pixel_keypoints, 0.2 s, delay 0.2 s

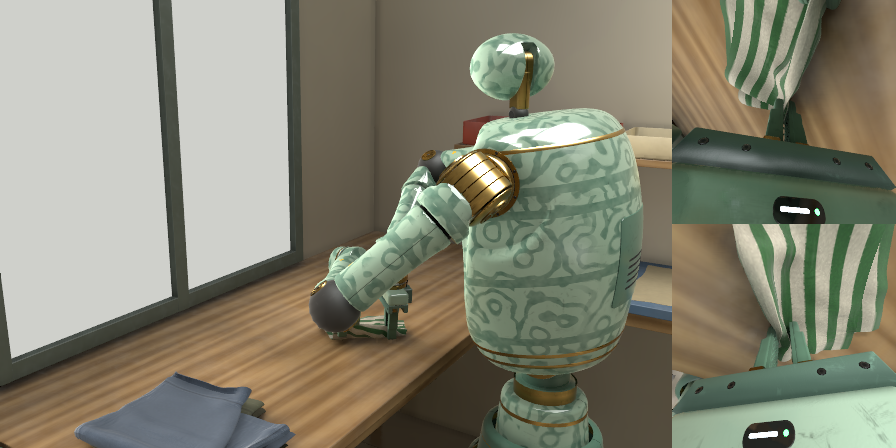R 129 256 1701, -2 95 32, -20 -32 93, 17. L 14 248 1671, -8 77 64, 18 64 -75, 4. Base. Camera 685, -1 -97 -25

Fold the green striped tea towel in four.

R555593500555665503552658496 L509602500506660502504652499 B500500500
